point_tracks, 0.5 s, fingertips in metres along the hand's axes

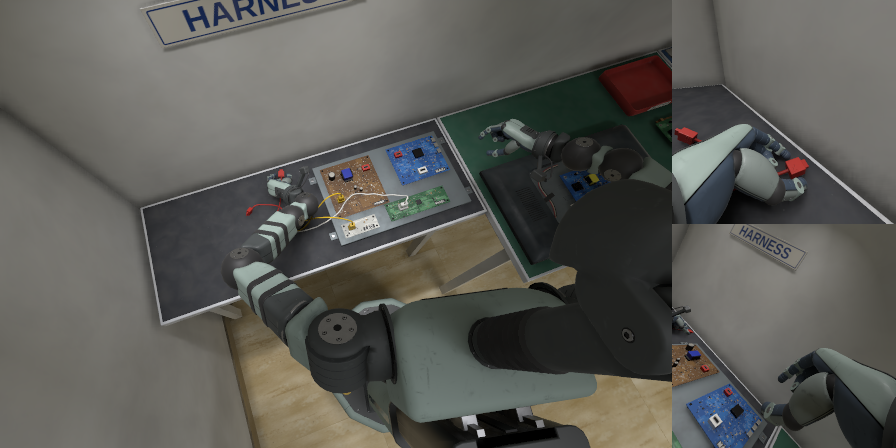R 380 -201 859, -48 15 86, -49 -87 -13, 19, tips 13 17 104, 13 62 105, 5 36 62, -8 34 55. L -178 -156 1103, 2 -53 85, 100 -2 -3, 18, tips 13 -18 104, 13 -60 106, 5 -36 63, -8 -34 55. Base. Camera 985, 1 -35 -94
0: (532.7, 124.6, 0.756)
1: (489.1, 150.3, 0.862)
2: (482.5, 136.5, 0.857)
3 thumb: (0.013, 0.017, 0.104)
4 index: (0.013, 0.062, 0.105)
5 middle: (0.005, 0.036, 0.062)
6 ring: (-0.008, 0.034, 0.055)
10: (273.8, 191.7, 1.001)
11: (285.8, 174.7, 1.102)
12: (274.2, 175.0, 1.103)
13 thumb: (0.013, -0.018, 0.104)
14 index: (0.013, -0.060, 0.106)
15 middle: (0.005, -0.036, 0.063)
16 ring: (-0.008, -0.034, 0.055)
base: (0.000, 0.000, 0.000)

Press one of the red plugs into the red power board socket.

0: (532.7, 124.6, 0.756)
1: (489.1, 150.3, 0.862)
2: (482.5, 136.4, 0.857)
3 thumb: (0.013, 0.017, 0.105)
4 index: (0.013, 0.061, 0.105)
5 middle: (0.005, 0.036, 0.063)
6 ring: (-0.008, 0.033, 0.056)
10: (273.8, 192.0, 1.003)
11: (284.6, 175.0, 1.104)
12: (275.4, 175.2, 1.105)
13 thumb: (0.013, -0.023, 0.104)
14 index: (0.013, -0.054, 0.106)
15 middle: (0.005, -0.036, 0.062)
